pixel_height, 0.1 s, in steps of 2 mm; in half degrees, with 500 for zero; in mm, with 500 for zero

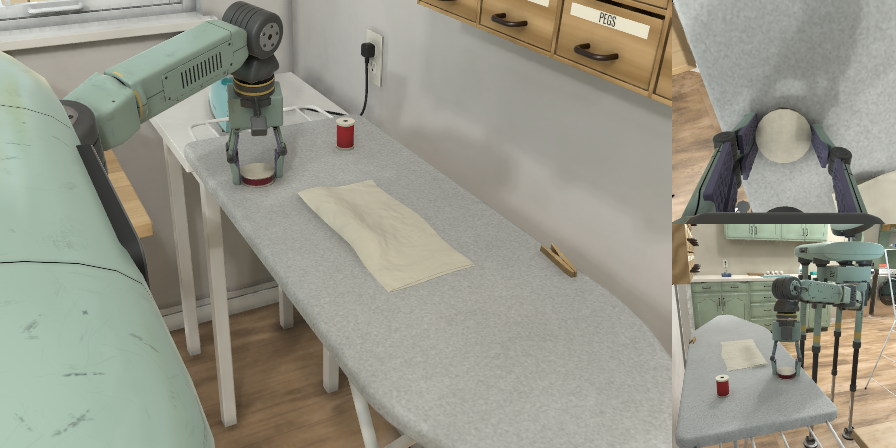R -127 527 1115, -3 98 17, 99 0 17, 57. Camera 1429, 0 49 87, 100 -1 0

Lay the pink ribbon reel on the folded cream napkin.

R256165453500500500492
